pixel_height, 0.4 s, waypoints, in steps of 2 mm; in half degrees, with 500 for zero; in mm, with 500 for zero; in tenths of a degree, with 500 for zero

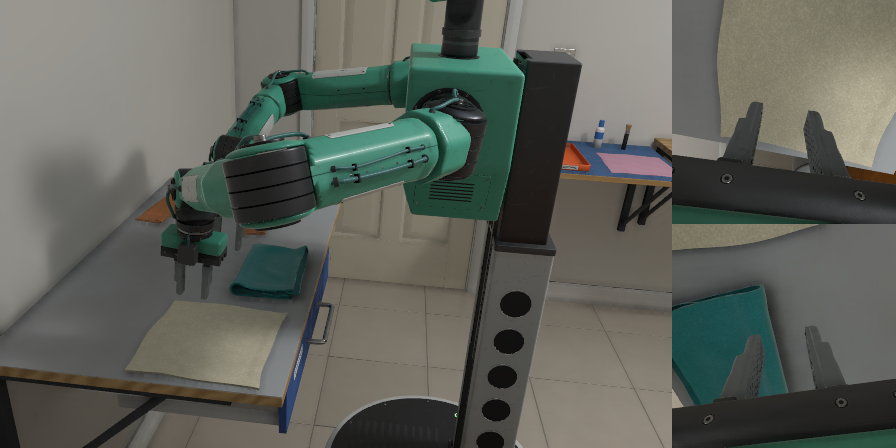R -215 606 1229, -10 100 1, -99 -10 13, 37. L -246 602 1014, -9 100 2, 99 9 -13, 37. Base. Camera 1523, 2 41 91, 100 -4 0

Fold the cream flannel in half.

R176268445497500483500 L124332445497500483500 B500500500
